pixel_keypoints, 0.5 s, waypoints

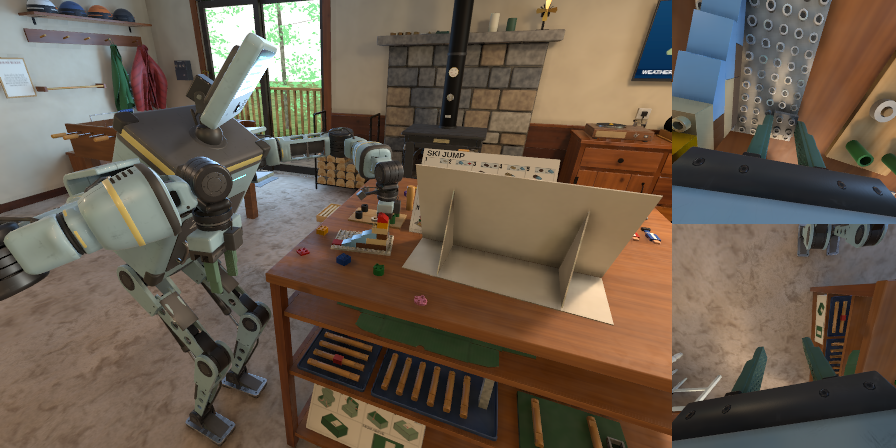R -225 109 681, 1 90 43, 24 -42 87, 50. L 165 26 1141, 0 90 44, 24 -42 87, 31. Base. Camera 540, 0 -90 -43

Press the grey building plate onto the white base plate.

L550465504547512492547516516
